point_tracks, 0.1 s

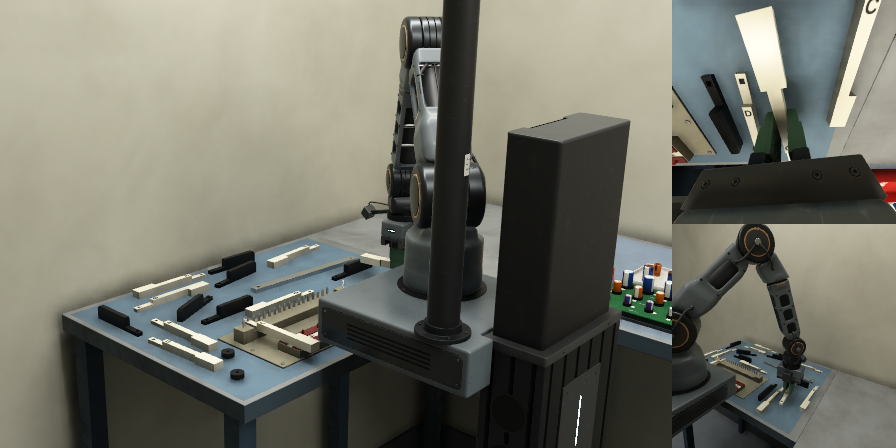R 142 85 2016, -2 95 31, 55 -25 80, 12. Base. Camera 735, 2 -95 -30
0: (402.6, 209.3, 1.979)
1: (396.6, 264.1, 2.004)
2: (403.9, 260.1, 2.029)
base: (0.000, 0.000, 0.000)

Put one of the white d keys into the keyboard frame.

0: (382.5, 199.5, 1.955)
1: (379.4, 254.6, 1.982)
2: (381.5, 251.7, 2.001)
